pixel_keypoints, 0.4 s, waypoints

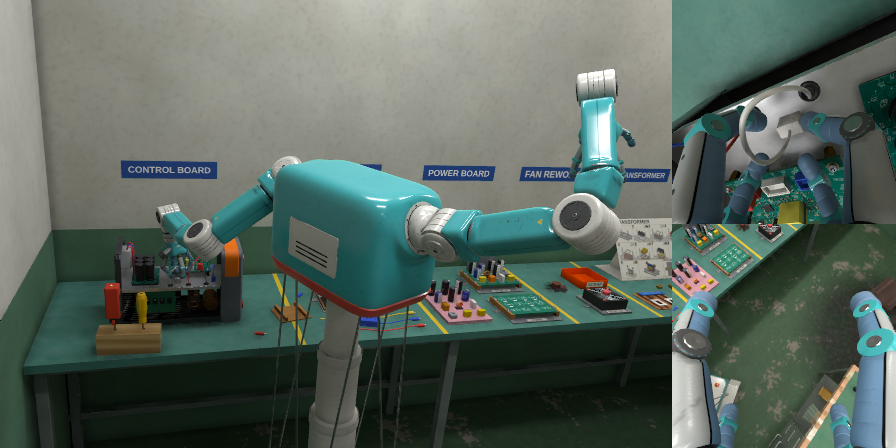R 603 -148 1269, 39 57 72, 30 66 -69, 126, tips 0 -73 123, 72 0 123, 0 72 123, -72 0 123. L -543 169 1939, 6 93 36, -82 25 -51, 40, tips 0 27 123, 27 0 123, 0 -27 123, -27 0 123. Base. Camera 1011, 8 -94 -32

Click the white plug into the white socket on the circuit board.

R760346500m500500500r500500500 L338526500336576501350570498t500496500i496500500m500505500r504500500 B500500500
